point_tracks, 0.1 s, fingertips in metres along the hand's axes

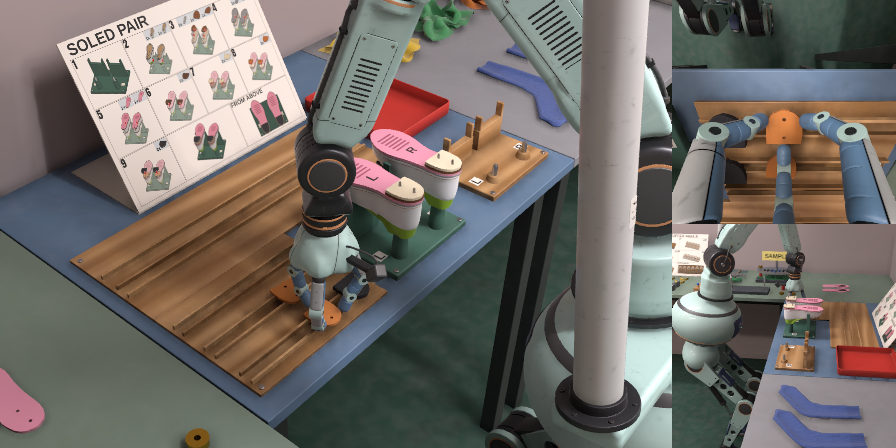R -17 119 1204, -1 79 61, -94 20 -27, 41, tips 0 -29 147, 25 15 147, -25 14 147. Base. Camera 849, 1 -79 -61
0: (323.5, 240.7, 1.131)
1: (343.6, 301.8, 1.213)
2: (303.0, 311.3, 1.196)
3 thumb: (0.000, -0.029, 0.147)
4 index: (0.025, 0.015, 0.147)
5 middle: (-0.025, 0.014, 0.147)
base: (0.000, 0.000, 0.000)

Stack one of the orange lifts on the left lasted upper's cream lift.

0: (323.5, 240.7, 1.131)
1: (336.3, 303.4, 1.210)
2: (310.3, 309.5, 1.199)
3 thumb: (0.000, -0.016, 0.147)
4 index: (0.015, 0.009, 0.147)
5 middle: (-0.014, 0.008, 0.147)
